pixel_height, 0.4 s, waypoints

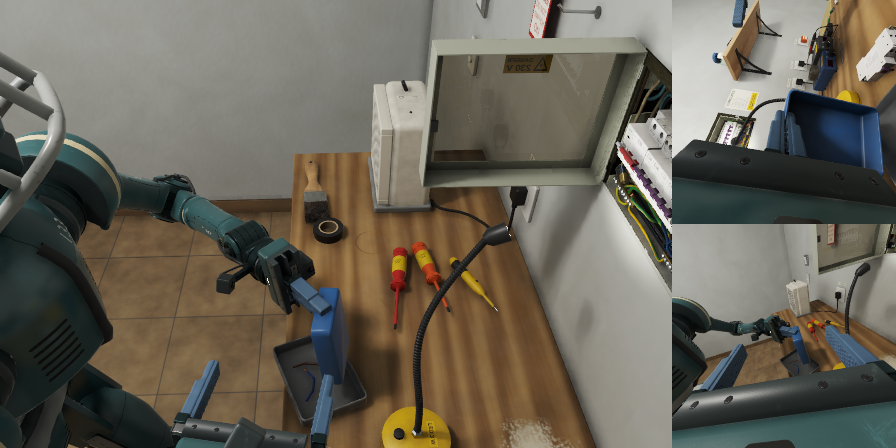R -74 518 347, 15 16 98, 99 0 -15, 110. L -26 654 560, 62 -8 -78, 13 99 0, 2. Camera 828, -1 66 75, 100 1 0

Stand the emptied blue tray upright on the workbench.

R267382310 L356294182501474545498
